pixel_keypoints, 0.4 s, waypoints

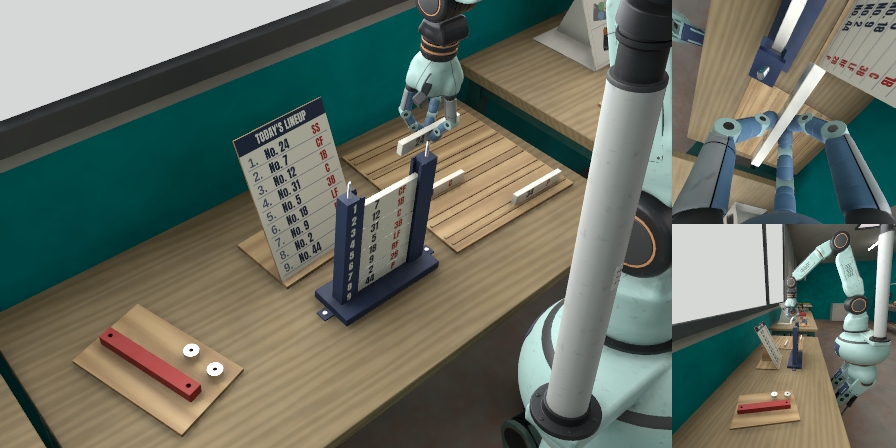R 158 -165 1301, -3 72 69, -63 -55 55, 8, tips 0 -16 146, 7 6 144, -8 6 144. Base. Camera 1036, 3 -72 -69

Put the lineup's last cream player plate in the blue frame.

R574254428572356434562347431t500516492i501490498m500489497
